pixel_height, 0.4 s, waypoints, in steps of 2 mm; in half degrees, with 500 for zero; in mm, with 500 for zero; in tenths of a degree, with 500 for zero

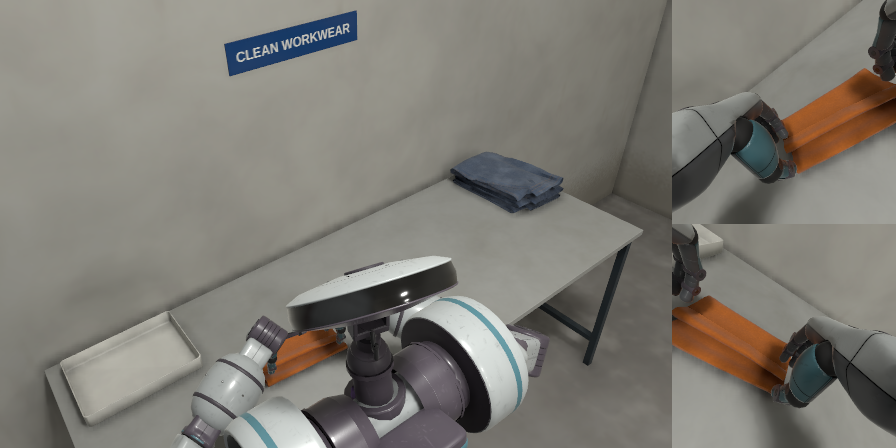R -62 1285 1216, -1 100 0, -50 -1 87, 45, tips 22 25 153, 30 91 155, 6 91 154. L -261 1285 1107, 0 100 0, 50 0 -86, 45, tips 22 -25 153, 30 -91 154, 6 -91 154. Base. Camera 2176, -3 58 81, 100 4 0

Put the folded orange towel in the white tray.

R323329438486500490501t500499500i500500500m500501500 L263352437486500490501t500500500i500499500m500500500 B500500500
